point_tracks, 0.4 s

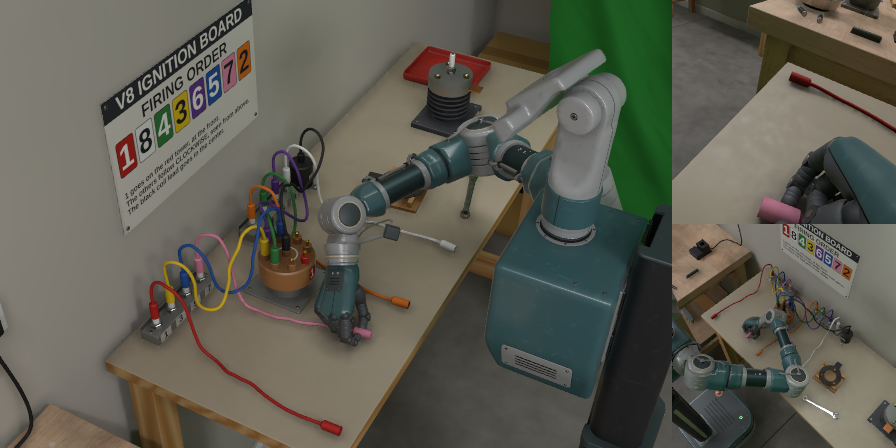R 43 204 1646, 33 81 48, -41 58 -70, 2, tips 17 34 106, 18 58 108, 7 43 64, -10 41 57, -21 40 52. Base. Camera 1209, 0 -77 -64
0: (337.5, 284.3, 1.588)
1: (361.6, 332.5, 1.654)
2: (356.8, 340.7, 1.638)
3: (0.017, 0.034, 0.106)
4: (0.018, 0.058, 0.108)
5: (0.007, 0.043, 0.064)
6: (-0.010, 0.041, 0.057)
7: (-0.021, 0.040, 0.052)
base: (0.000, 0.000, 0.000)

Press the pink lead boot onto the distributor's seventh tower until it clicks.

0: (339.9, 273.6, 1.576)
1: (360.8, 323.0, 1.644)
2: (356.6, 330.4, 1.630)
3: (0.019, 0.048, 0.098)
4: (0.021, 0.043, 0.098)
5: (0.007, 0.044, 0.063)
7: (-0.021, 0.041, 0.051)
